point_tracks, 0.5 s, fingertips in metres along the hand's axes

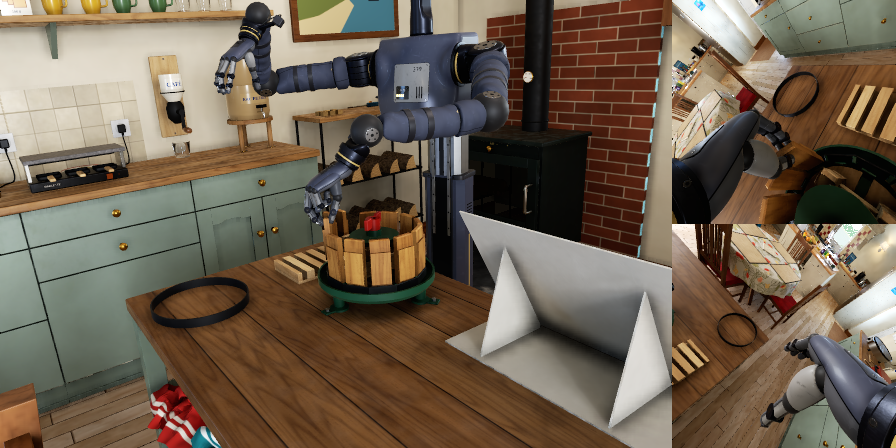R -266 -389 1501, 7 95 30, -64 28 -72, 96, tips 15 -12 123, 21 106 124, 4 106 125, -13 107 122, -28 104 102. L -24 -13 1218, 7 95 29, 100 -8 4, 7, tips 15 -36 124, 23 -58 125, 6 -58 126, -10 -42 56, -22 -41 51. Base. Camera 560, -7 -95 -30
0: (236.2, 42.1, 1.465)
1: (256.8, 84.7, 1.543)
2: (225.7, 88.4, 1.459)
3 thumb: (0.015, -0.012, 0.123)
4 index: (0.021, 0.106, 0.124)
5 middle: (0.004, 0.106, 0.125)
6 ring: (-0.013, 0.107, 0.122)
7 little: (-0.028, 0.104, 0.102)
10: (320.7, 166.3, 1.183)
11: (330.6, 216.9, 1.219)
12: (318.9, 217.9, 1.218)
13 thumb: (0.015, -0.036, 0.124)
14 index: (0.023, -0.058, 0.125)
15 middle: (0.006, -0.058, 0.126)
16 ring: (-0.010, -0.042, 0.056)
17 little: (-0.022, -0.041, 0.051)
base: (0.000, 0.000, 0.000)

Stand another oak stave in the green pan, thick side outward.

10: (323.8, 177.2, 1.193)
11: (330.8, 227.5, 1.228)
12: (322.3, 228.0, 1.227)
13 thumb: (0.016, -0.052, 0.119)
14 index: (0.022, -0.051, 0.122)
15 middle: (0.006, -0.050, 0.123)
16 ring: (-0.010, -0.041, 0.056)
17 little: (-0.021, -0.040, 0.051)
